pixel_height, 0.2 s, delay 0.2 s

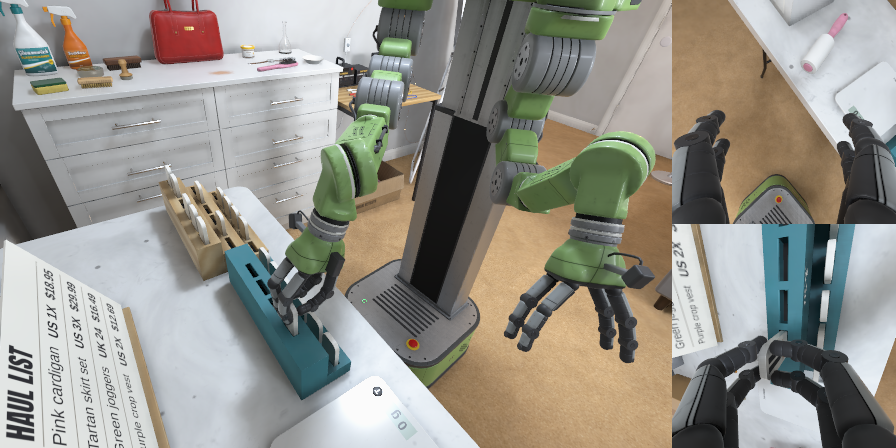R -39 477 400, -28 94 -19, 76 34 55, 3, tips 18 -26 148, 18 -7 134, -18 -7 133, -18 -27 148. L 359 424 309, -8 88 -47, -100 -8 4, 126, tips 18 74 147, 18 -74 147, -18 -74 147, -18 74 147. Base. Camera 611, 3 60 80, 100 -6 0

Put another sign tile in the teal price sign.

R297309124500500500497t500504499i500497498m500497498r500503500 L567341187500500500500 B500500500
